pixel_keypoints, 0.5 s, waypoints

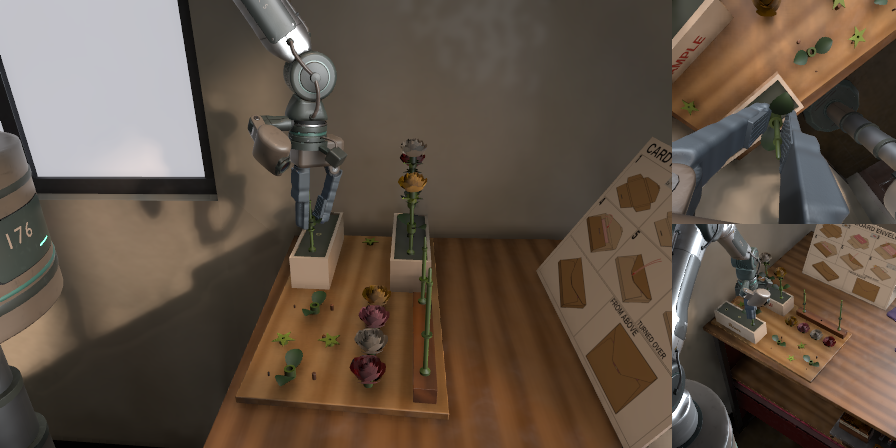R -54 -7 855, -5 92 38, -89 13 -43, 18. Base. Camera 1302, -4 -91 -41

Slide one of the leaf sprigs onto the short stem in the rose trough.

R470400503481495506456501500 B500500500
